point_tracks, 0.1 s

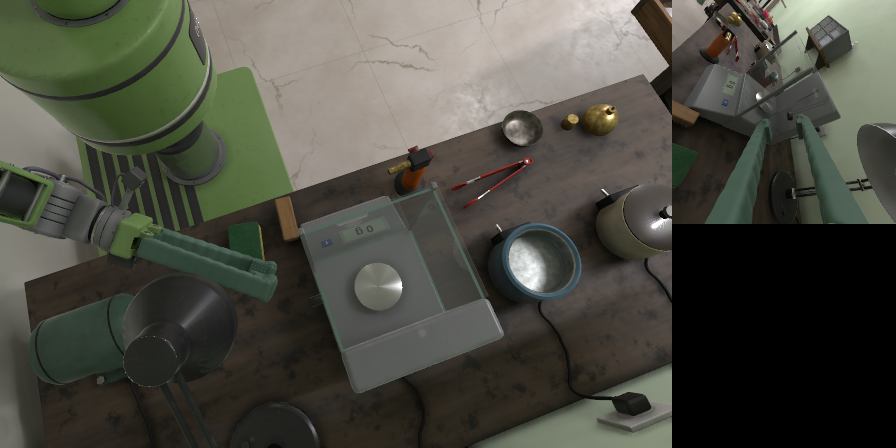R -117 86 652, 91 35 22, 15 20 -97, 50. Camera 860, -1 -29 -96
0: (186.3, 252.3, 0.626)
1: (261.6, 270.6, 0.686)
2: (260.7, 285.1, 0.618)

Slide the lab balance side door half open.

0: (172.2, 238.4, 0.629)
1: (248.6, 257.3, 0.689)
2: (246.4, 270.3, 0.621)
